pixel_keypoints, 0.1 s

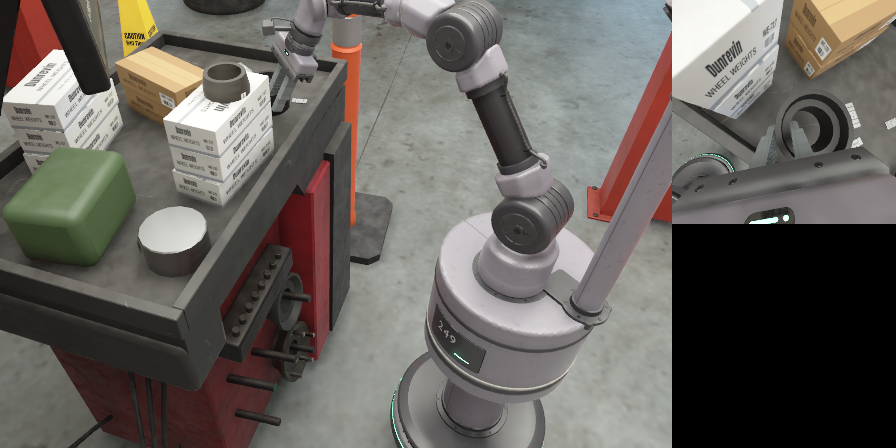R -138 -278 1232, -42 63 65, -48 -76 44, 23. Camera 1686, 1 -72 -69

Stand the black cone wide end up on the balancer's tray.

R457256506440325509435316501
